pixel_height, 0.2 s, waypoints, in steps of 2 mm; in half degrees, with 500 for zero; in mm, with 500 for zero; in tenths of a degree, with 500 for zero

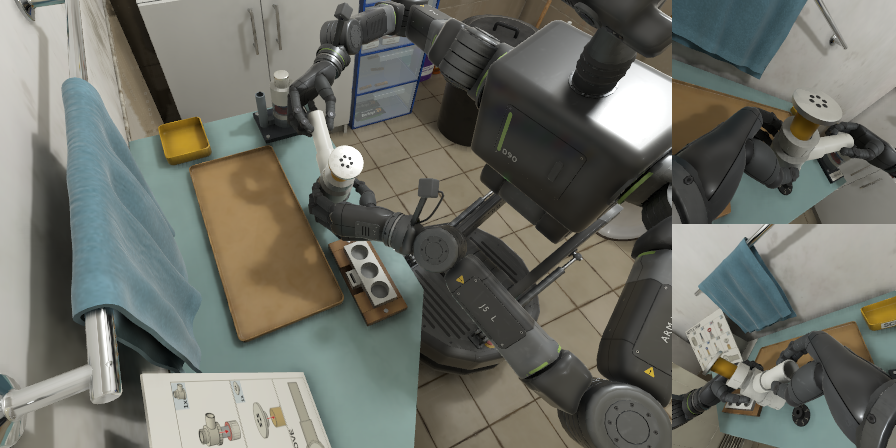R -17 475 555, 28 38 -88, -95 1 -30, 23, tips 16 26 124, 23 64 125, 6 65 124, -10 43 56, -22 41 51. L 20 517 441, -30 27 92, 95 0 31, 54, tips 13 -12 124, 21 -82 125, 4 -81 125, -13 -75 121, -27 -86 110. Base. Camera 1392, 3 82 57, 100 -4 0

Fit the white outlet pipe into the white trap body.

R320132456500499500485t504539483i498479491m499481491r500500500l501499501 L336181439501501501485t505458488i499523495m501516496r501504499l500500500 B500500500
